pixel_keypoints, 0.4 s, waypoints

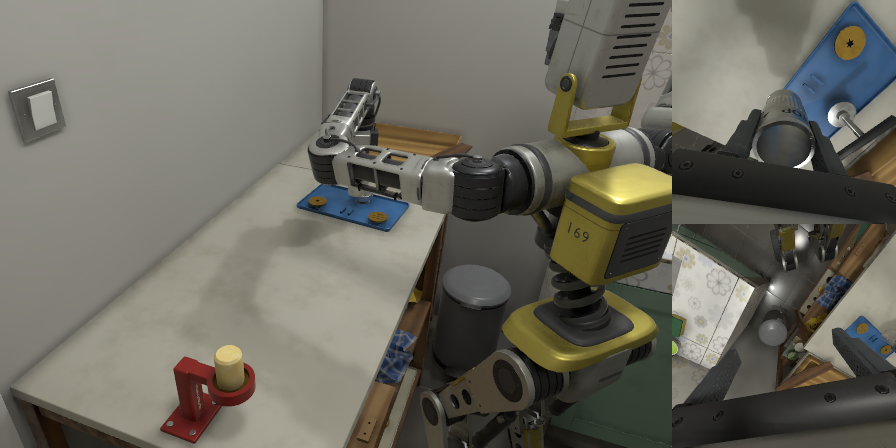R 519 -367 1155, -2 86 51, -91 19 -36, 110. L 59 -137 1363, -2 86 51, 4 -51 86, 54. Base. Camera 1533, 2 -86 -51

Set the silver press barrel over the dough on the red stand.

R746164500 L485363424480425423491441431 B500500500
